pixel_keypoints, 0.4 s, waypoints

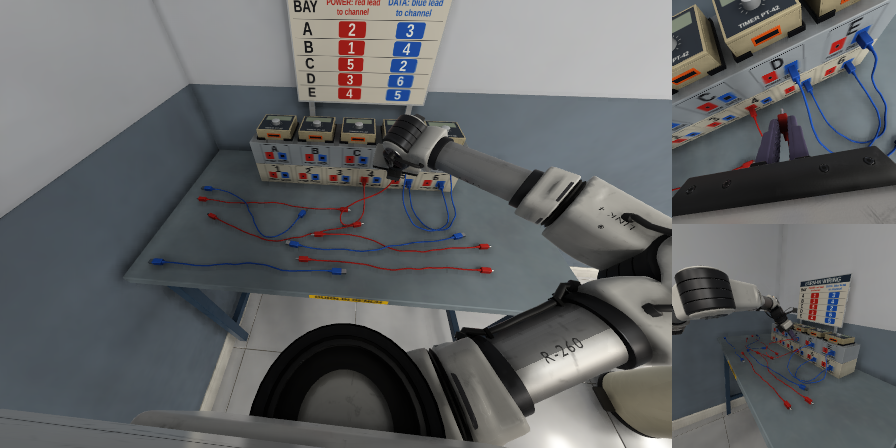R 164 -150 634, 16 3 99, 96 24 -17, 12. Base. Head 5 50. Camera 543, 0 -64 -76

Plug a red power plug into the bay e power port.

R613401563592420551599420557 B500500500
